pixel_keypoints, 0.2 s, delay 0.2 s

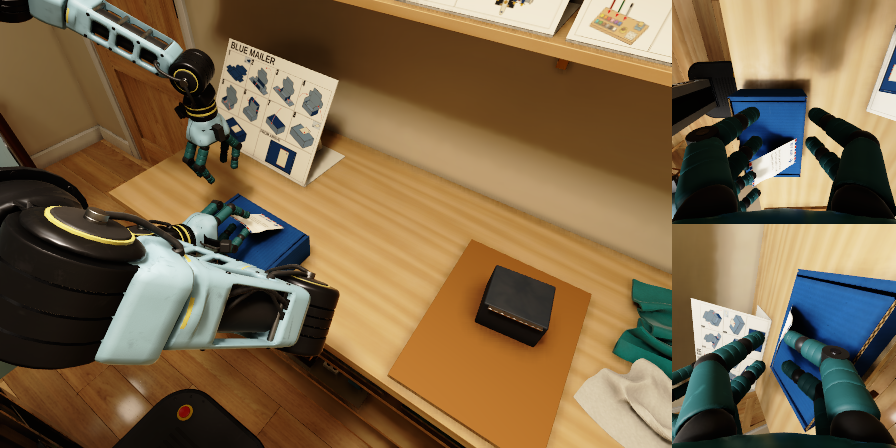R -207 6 831, 49 -16 85, -8 97 23, 19, tips 18 -28 131, 19 8 132, -19 4 130, -19 -30 131. L -269 -127 893, -1 69 72, 62 -56 55, 50, tips 18 33 131, 19 -33 131, -19 -33 131, -19 33 131. Base. Camera 743, 2 -69 -72

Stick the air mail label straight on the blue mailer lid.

R353545521398514520398536518t500500500i500500500m500499500r500500500 L369345500394403502367427498t500500500i500500500m500500500r500500500
